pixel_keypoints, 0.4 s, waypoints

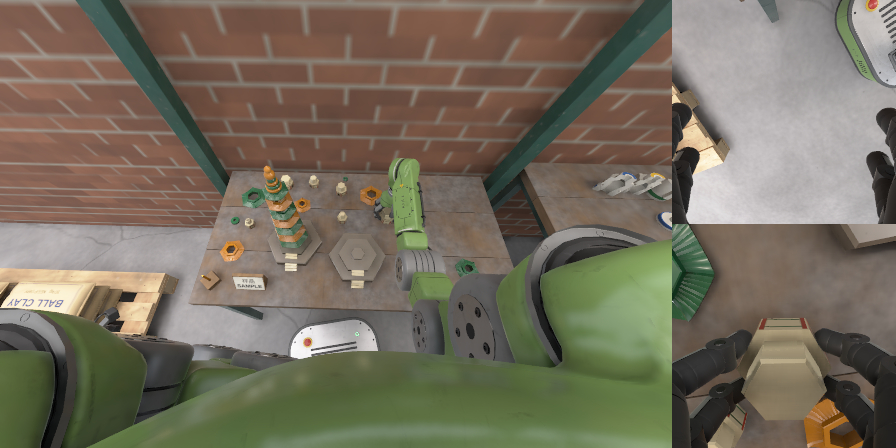R 207 -37 899, 0 48 88, -98 -16 9, 42, tips 19 -29 146, 18 29 146, -18 28 146, -18 -28 146. L -517 315 557, 0 48 88, 89 41 -22, 126, tips 18 74 147, 18 -74 147, -18 -74 147, -18 74 147. Base. Camera 829, 0 -49 -87

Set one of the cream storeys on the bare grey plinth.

R543472413543495432532501415t500517495i500475492m500475492r500525492 L244689500 B500500500
